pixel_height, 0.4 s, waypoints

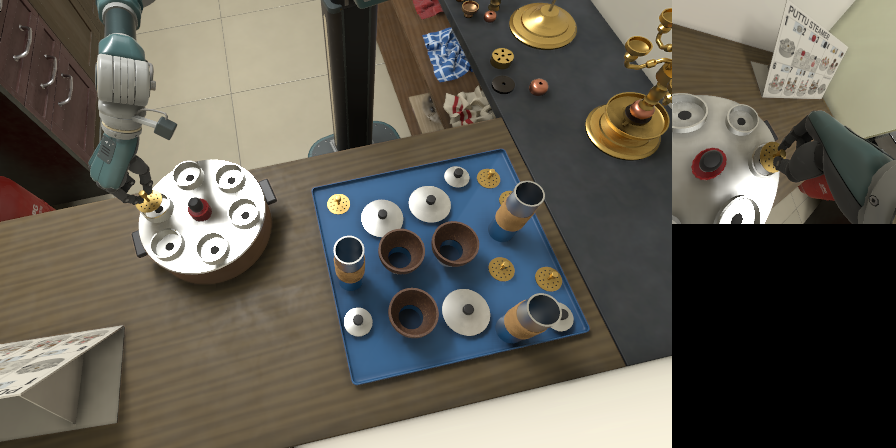R -405 657 381, 1 100 1, -59 1 -81, 1, tips 15 35 124, 16 57 125, 7 45 63, -10 43 56, -22 42 51. Base. Camera 811, -5 90 43, 100 5 0

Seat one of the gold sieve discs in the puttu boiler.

R143195148502500493499t502517494i503484494m500499500r500499500l500500500 B500500500
